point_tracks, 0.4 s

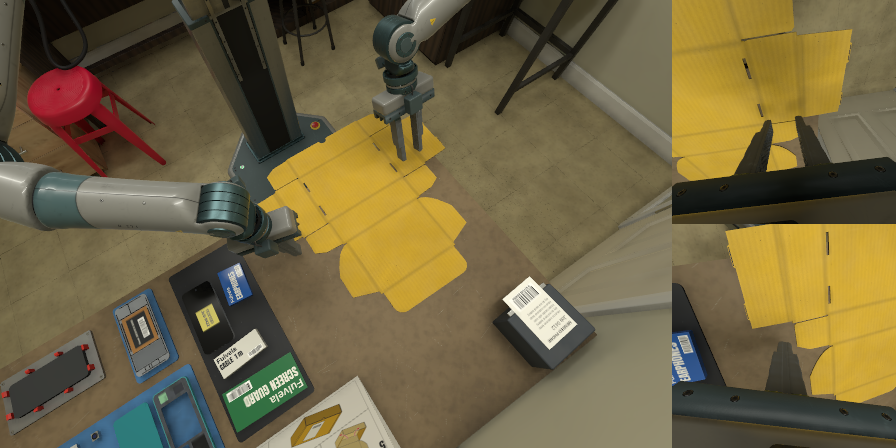R -92 58 705, 30 31 90, 93 -32 -20, 0. L 183 -183 771, 27 62 73, 84 -53 13, 38. Base. Camera 718, -6 -35 -93
0: (268.1, 233.9, 0.596)
1: (290.3, 249.8, 0.707)
2: (298.2, 247.1, 0.703)
10: (403.3, 105.5, 0.683)
11: (418.1, 143.4, 0.775)
12: (399.2, 154.9, 0.767)
base: (0.000, 0.000, 0.000)

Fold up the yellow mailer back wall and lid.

0: (258.0, 262.1, 0.584)
1: (296.6, 254.8, 0.688)
2: (303.4, 256.8, 0.677)
10: (336.0, 102.0, 0.726)
11: (367.0, 141.4, 0.787)
12: (343.9, 155.0, 0.777)
